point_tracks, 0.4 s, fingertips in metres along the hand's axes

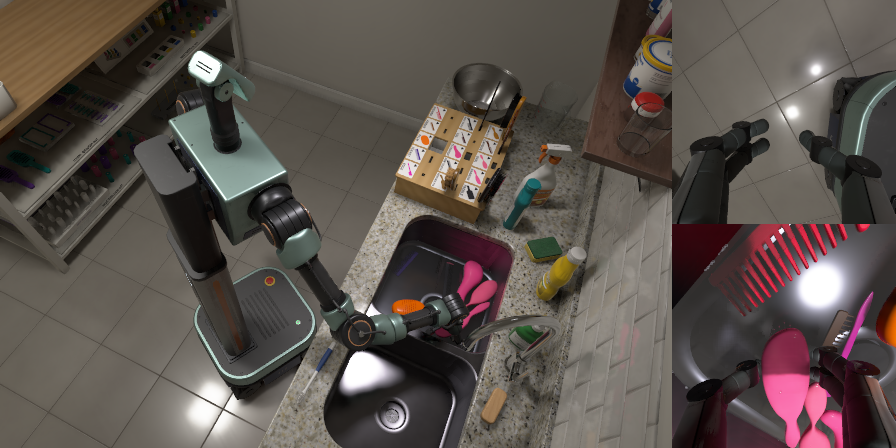R 364 347 1546, 13 46 88, -50 -73 46, 34, tips 0 -25 145, 12 26 146, -12 27 146. L -440 29 2124, -5 41 91, 54 78 -32, 32, tips 0 25 145, 12 -24 147, -12 -23 146. Base. Camera 2193, 4 -55 -84
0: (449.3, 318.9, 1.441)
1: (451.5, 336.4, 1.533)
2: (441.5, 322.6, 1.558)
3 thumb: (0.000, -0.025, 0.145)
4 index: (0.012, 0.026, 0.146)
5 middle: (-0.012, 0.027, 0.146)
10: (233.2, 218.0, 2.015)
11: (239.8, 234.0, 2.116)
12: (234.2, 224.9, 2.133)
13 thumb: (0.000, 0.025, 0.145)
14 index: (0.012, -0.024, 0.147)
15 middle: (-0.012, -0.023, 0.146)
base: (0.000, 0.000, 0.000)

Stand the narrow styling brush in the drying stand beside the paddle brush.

0: (451.8, 313.9, 1.416)
1: (452.6, 330.0, 1.512)
2: (445.1, 319.9, 1.531)
3 thumb: (0.000, -0.003, 0.137)
4 index: (0.012, 0.008, 0.142)
5 middle: (-0.012, 0.010, 0.141)
10: (233.1, 218.0, 2.016)
11: (239.8, 234.0, 2.116)
12: (234.2, 224.9, 2.133)
15 middle: (-0.012, -0.024, 0.146)
